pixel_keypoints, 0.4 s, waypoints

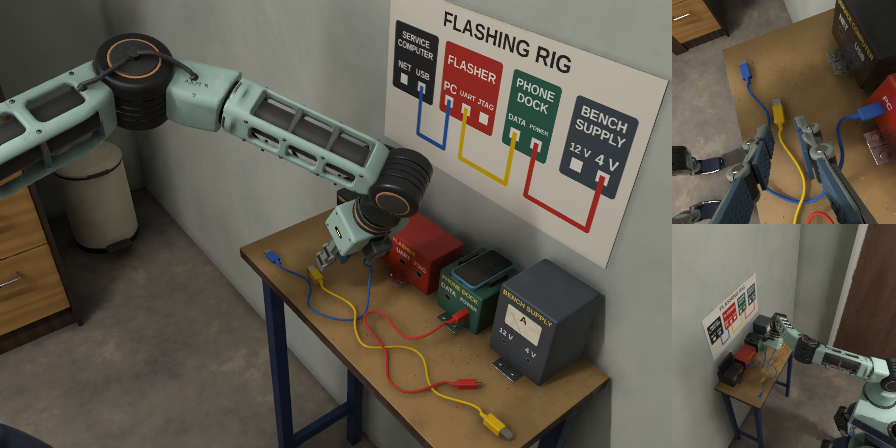R -2 54 1034, -30 38 88, 85 -31 43, 27. Camera 745, 0 -80 -60

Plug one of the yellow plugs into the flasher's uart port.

R521518504483566501506550503
